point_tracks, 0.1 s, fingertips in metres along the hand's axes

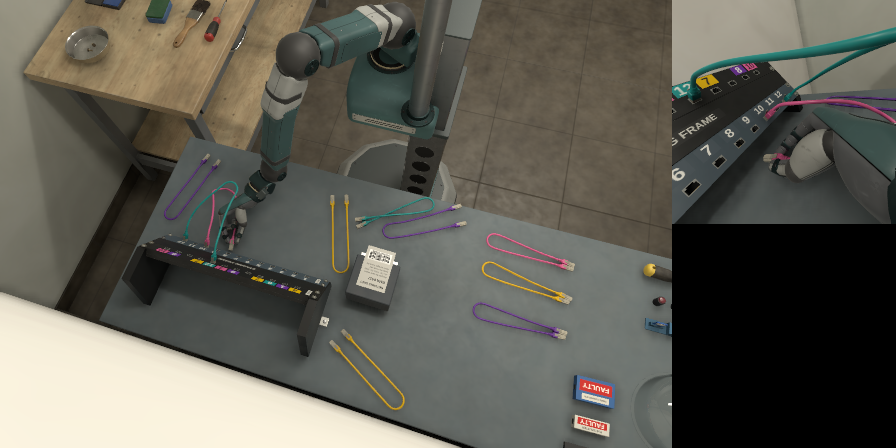R -298 44 1325, -5 98 18, -99 -7 10, 2, tips 16 34 124, 16 58 126, 6 44 64. Base. Camera 2090, -5 -38 -93
0: (231.4, 196.6, 1.304)
1: (234.8, 238.5, 1.324)
2: (227.3, 238.0, 1.326)
3 thumb: (0.016, 0.034, 0.124)
4 index: (0.016, 0.058, 0.126)
5 middle: (0.006, 0.044, 0.064)
base: (0.000, 0.000, 0.000)

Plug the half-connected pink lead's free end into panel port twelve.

0: (236.7, 191.8, 1.301)
1: (239.6, 233.9, 1.320)
2: (232.7, 233.4, 1.322)
3 thumb: (0.016, 0.042, 0.122)
4 index: (0.017, 0.050, 0.123)
